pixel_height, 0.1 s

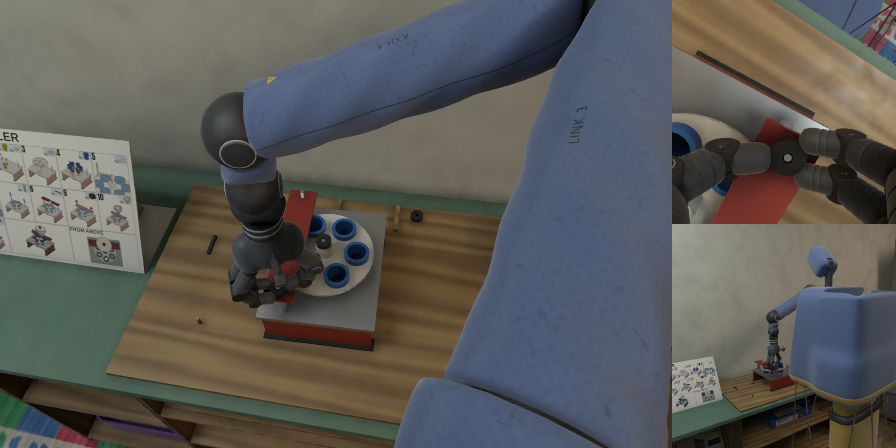R -129 735 422, 0 100 -2, -96 -1 -28, 18, tips 0 -21 158, 15 21 160, -15 19 159. Camera 907, -3 79 61, 100 4 0

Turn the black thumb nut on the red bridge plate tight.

R279290171500549499485t500507497i500492497m500495498
